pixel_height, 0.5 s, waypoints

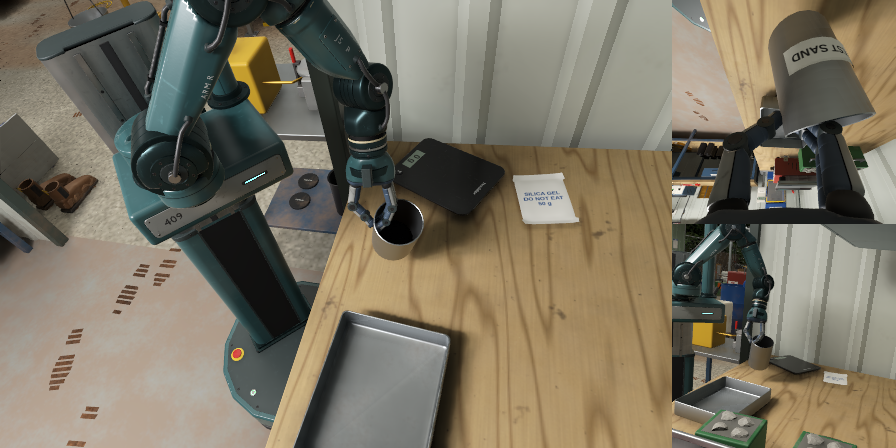R -32 544 451, -4 94 -33, 99 0 -13, 0, tips 0 -6 121, 10 5 123, -10 7 123. Camera 704, -14 76 63, 98 18 0

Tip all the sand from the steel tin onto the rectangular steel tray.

R376253160546538486501t500521486i500482490m500480490
